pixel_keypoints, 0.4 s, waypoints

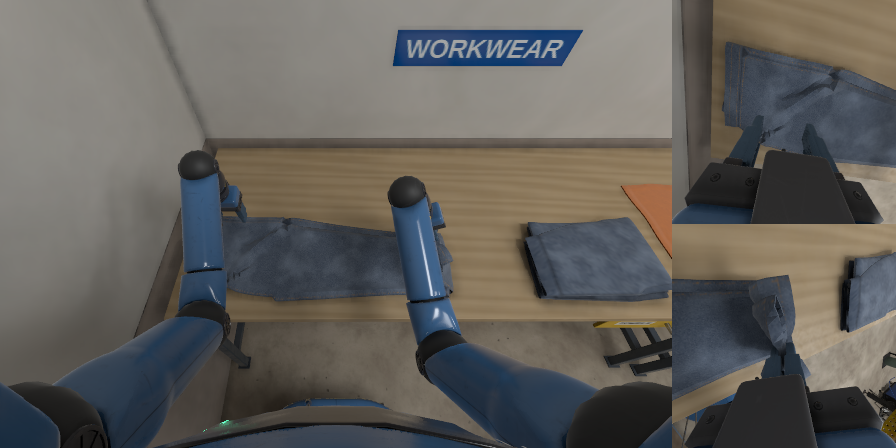R 252 31 817, 47 42 78, 88 -27 -39, 8. L -287 -21 849, 0 43 90, 100 0 0, 57. Base. Head 0 55. Camera 1675, 0 -57 -82

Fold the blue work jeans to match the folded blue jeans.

R583486500590517498598515502 L381454499410487499382487499 B500577499 E501500
